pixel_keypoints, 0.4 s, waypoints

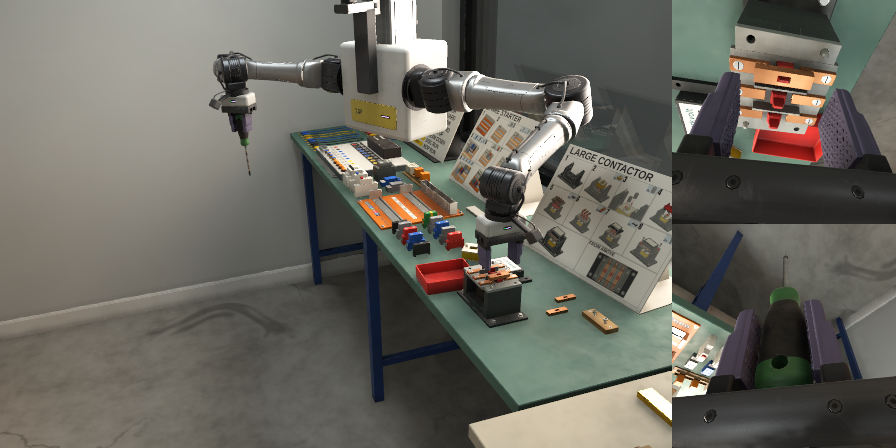R -292 -300 1846, 7 91 40, -92 -10 37, 31. L 360 77 1316, 7 91 40, -96 17 -22, 60. Base. Camera 763, -7 -91 -40

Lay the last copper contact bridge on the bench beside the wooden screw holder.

R400297500409354504402354497 L662495510645573509676564509
